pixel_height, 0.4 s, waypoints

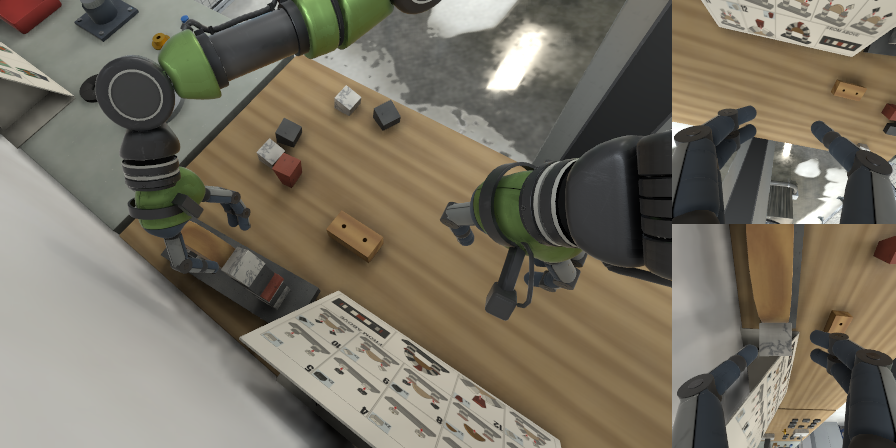R -231 519 215, 23 97 -12, 43 0 90, 58, tips 0 -38 145, 12 36 146, -12 37 147. L 124 418 147, 7 99 9, -86 1 50, 60, tips 0 39 145, 12 -38 146, -12 -38 147. Base. Camera 739, -12 91 41, 99 13 0

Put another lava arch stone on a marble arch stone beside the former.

R218202227517456532501t500500500i500500500m500500500 L502251321500501500499t500500500i500500500m500500500 B500500500
